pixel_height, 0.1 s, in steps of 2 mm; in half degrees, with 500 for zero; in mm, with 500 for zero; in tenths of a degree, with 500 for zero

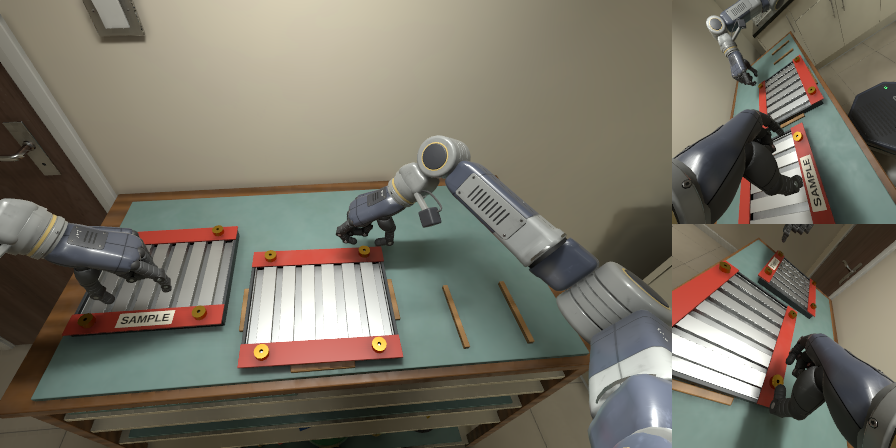R 61 516 434, 0 100 -1, -100 0 6, 21, tips 17 22 107, 17 72 107, 6 44 74, -10 40 66, -22 39 59. L -316 451 281, 1 100 0, -97 1 -24, 47, tips 15 -4 123, 15 -89 124, 7 -43 74, -10 -40 66, -22 -39 60. Base. Camera 1456, 0 72 69, 100 0 0

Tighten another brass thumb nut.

R363243464501492500501t500500500i500500500m500500500r500500500l500500500 L136291502500500500501t500500500i500501499m500500500r500500500l500500500 B500500500
